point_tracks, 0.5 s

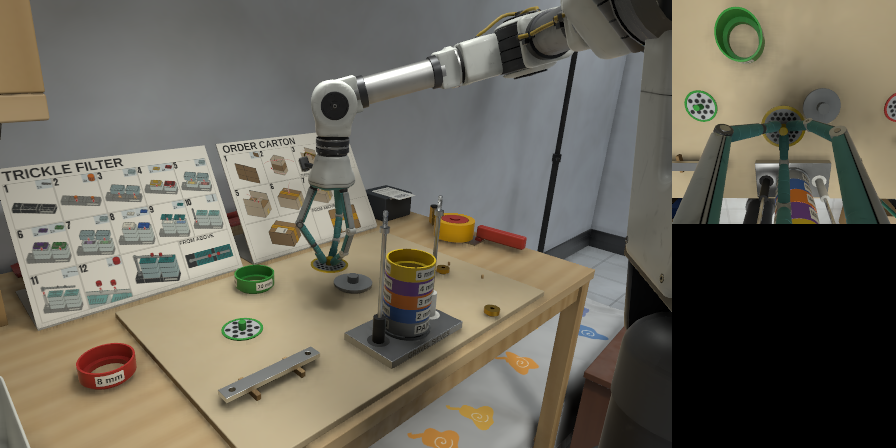R -12 66 940, -3 94 33, 98 -4 20, 9, tips 0 -11 198, 9 5 199, -10 6 198. Base. Camera 1301, 2 -94 -33
0: (330.3, 197.3, 0.900)
1: (321.4, 257.5, 0.937)
2: (336.2, 256.7, 0.943)
3: (0.000, -0.011, 0.198)
4: (0.009, 0.005, 0.199)
5: (-0.010, 0.006, 0.198)
base: (0.000, 0.000, 0.000)

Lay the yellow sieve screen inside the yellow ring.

0: (377.4, 160.8, 0.822)
1: (368.5, 228.1, 0.860)
2: (379.5, 227.6, 0.864)
3: (0.000, -0.003, 0.195)
4: (-0.003, -0.002, 0.194)
5: (0.002, -0.002, 0.193)
